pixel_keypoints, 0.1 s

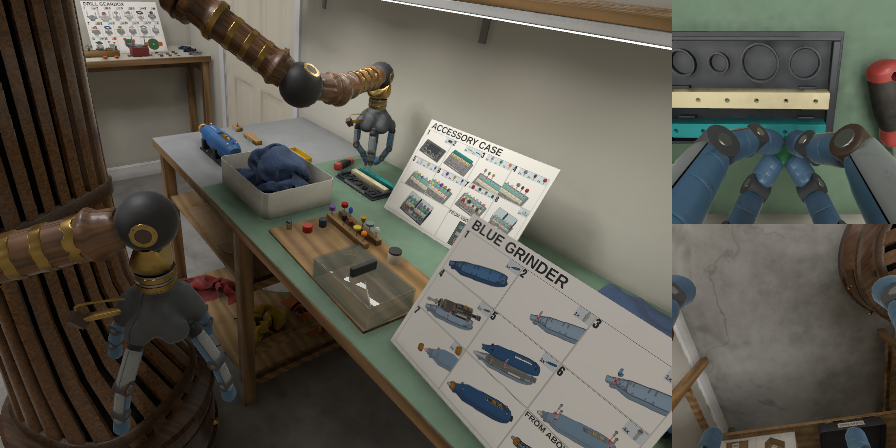R -274 240 763, -7 86 50, 34 -45 83, 195, tips 0 -110 179, 109 0 179, 0 109 179, -109 0 179. L 122 -222 1597, -7 87 48, -98 -15 13, 10, tips 0 15 178, 15 0 178, 0 -15 179, -15 0 179. Base. Camera 663, 7 -86 -50

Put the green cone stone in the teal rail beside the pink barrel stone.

R326632500287794500371654500 L538354502531404501537405502t500495497i493500496m499508496r508500496 B500500500
